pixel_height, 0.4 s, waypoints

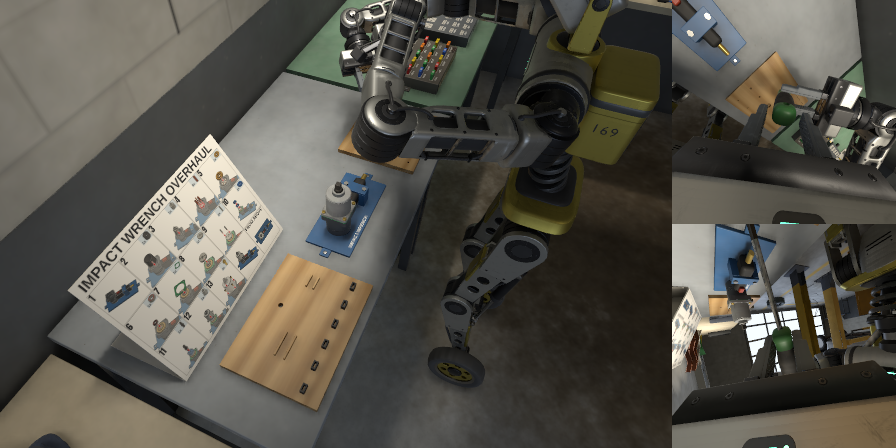R 90 692 959, 24 42 -88, 97 0 26, 24. L 101 619 923, -13 91 40, -24 -42 88, 46. Base. Camera 911, 0 79 62, 100 0 0

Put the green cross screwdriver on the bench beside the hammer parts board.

R370094214506502499476 L379076332494500498500 B500500500
